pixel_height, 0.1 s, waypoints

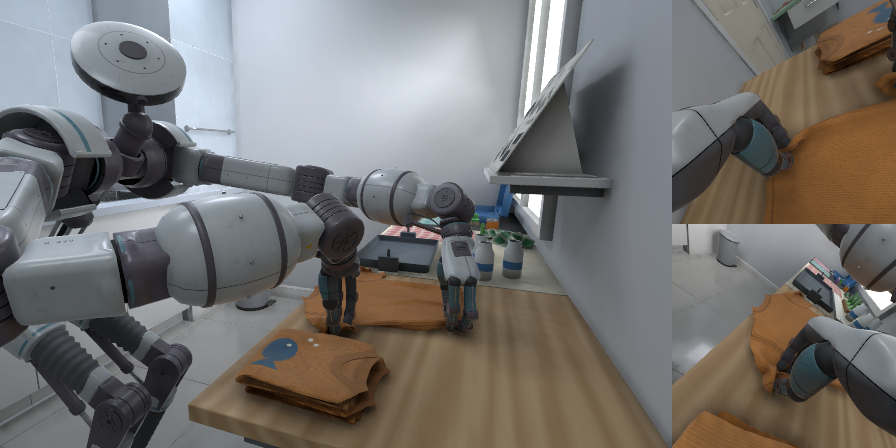R 9 337 714, 1 100 2, 29 -2 96, 15, tips 21 37 153, 30 73 155, 6 71 155. L 244 336 726, 0 100 -1, -2 1 100, 12, tips 21 -40 153, 30 -71 155, 6 -73 155. Base. Camera 358, 0 19 98, 100 -1 0

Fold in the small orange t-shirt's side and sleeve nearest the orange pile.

R338319019500501500485t500508500i500492500m500492500 L451318019500500500488t500495501i500509499m500508500 B501500500
